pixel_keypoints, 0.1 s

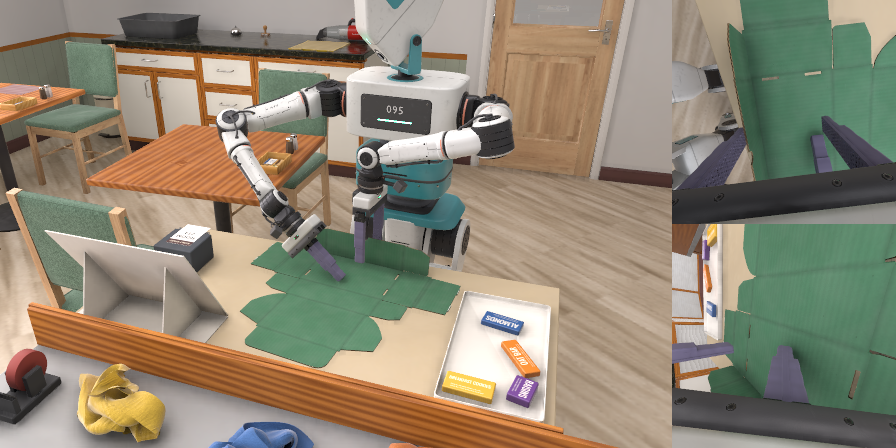R 9 137 1564, 68 74 -3, -57 55 61, 0. L 88 64 1564, -1 91 41, -42 37 -83, 115. Base. Camera 845, -1 -89 -45

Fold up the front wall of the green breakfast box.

R473532504505578505500584505 L529483488519560490537530487 B500500500
